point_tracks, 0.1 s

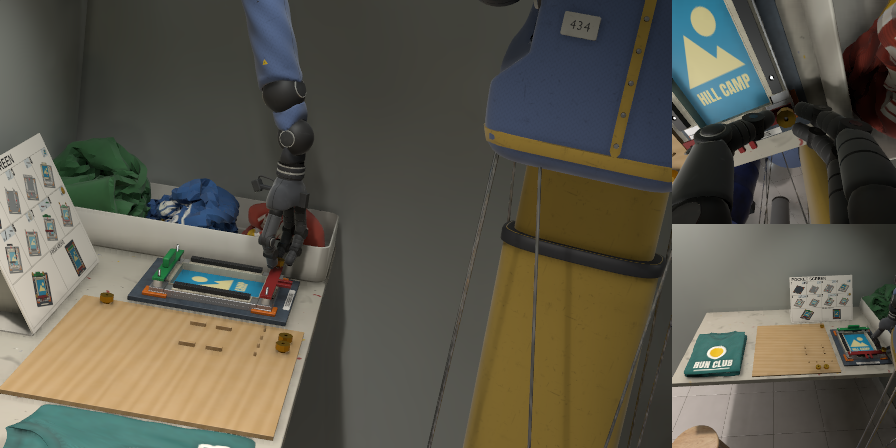R -123 69 2288, -15 95 28, 49 -18 85, 24, tips 0 -24 177, 15 23 178, -15 23 179. Camera 803, 15 -95 -28
0: (285.3, 201.7, 2.254)
1: (272.3, 257.2, 2.269)
2: (283.2, 253.0, 2.307)
3: (0.000, -0.024, 0.177)
4: (0.015, 0.023, 0.178)
5: (-0.015, 0.023, 0.179)

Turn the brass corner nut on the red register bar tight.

0: (285.7, 201.8, 2.254)
1: (276.8, 258.3, 2.267)
2: (279.6, 252.1, 2.309)
3: (0.000, -0.023, 0.177)
